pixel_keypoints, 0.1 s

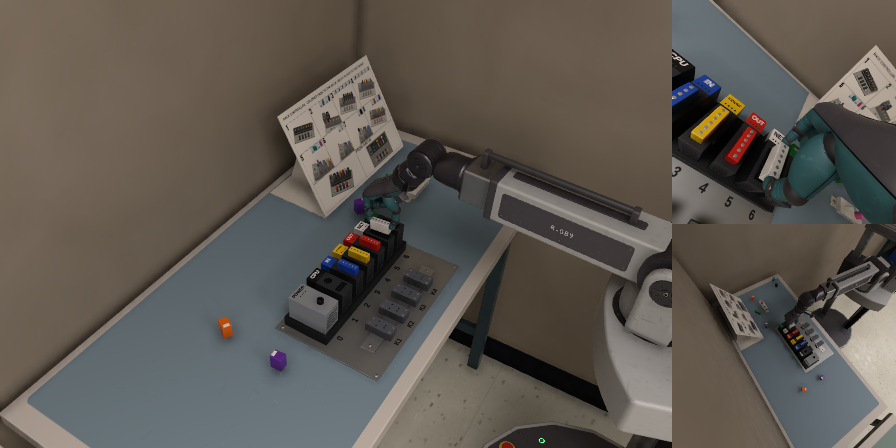R 103 -9 1567, 5 78 63, -84 -31 45, 24, tips 15 14 122, 15 74 123, 7 33 70, -8 29 65, -17 31 57. Base. Camera 1142, 1 -76 -65

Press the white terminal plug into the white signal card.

R541433504547498504537493500t501513498i502486498m500500500r500500499l501499501 B500500500
